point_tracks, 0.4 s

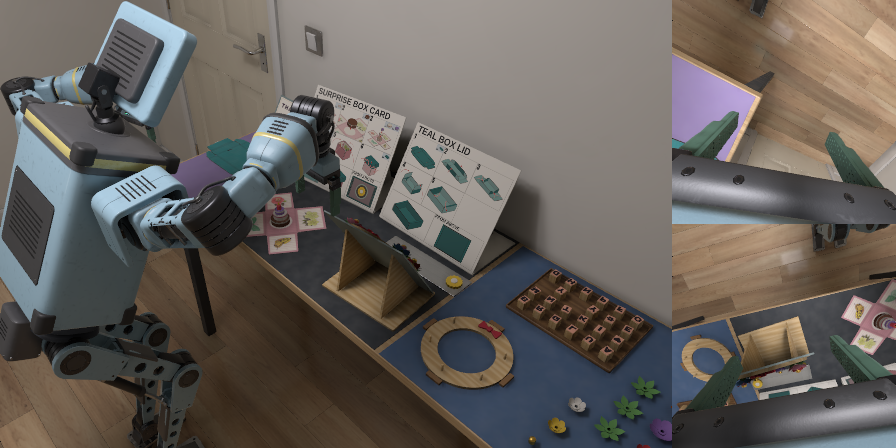R -42 -58 1353, 3 78 62, -66 -45 60, 110. L -648 -280 2012, 3 79 62, -84 -32 44, 109. Base. Camera 1917, -3 -79 -62
0: (313.5, 151.0, 1.278)
1: (335.6, 209.9, 1.314)
2: (298.1, 185.2, 1.392)
10: (131.1, 105.7, 1.938)
11: (126.2, 133.6, 2.041)
12: (153.2, 143.6, 1.983)
base: (0.000, 0.000, 0.000)

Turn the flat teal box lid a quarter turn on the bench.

0: (313.8, 151.2, 1.279)
1: (335.9, 210.1, 1.314)
2: (298.4, 185.3, 1.392)
10: (131.2, 105.7, 1.938)
11: (126.3, 133.6, 2.040)
12: (153.4, 143.6, 1.983)
base: (-0.007, 0.026, 0.000)
